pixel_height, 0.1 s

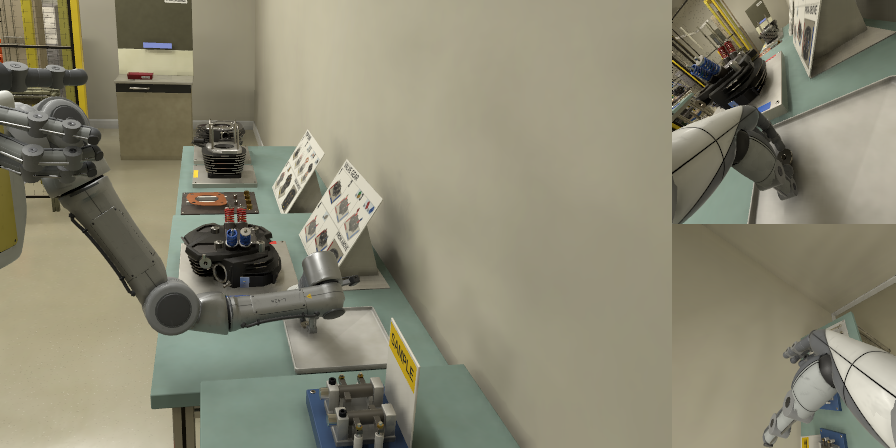R -237 117 610, 91 5 41, 36 40 -84, 104, tips 9 -10 133, 25 112 135, 7 113 135, -11 113 131. L -35 783 1394, 2 100 4, 47 3 -88, 12, tips 16 -31 122, 18 -71 123, 6 -47 76, -11 -44 68. Base. Camera 790, 2 35 94, 100 -5 0

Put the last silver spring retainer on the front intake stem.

R078104673500500500500 L305324010500500500498t500498499i500502500m500500499r500500499
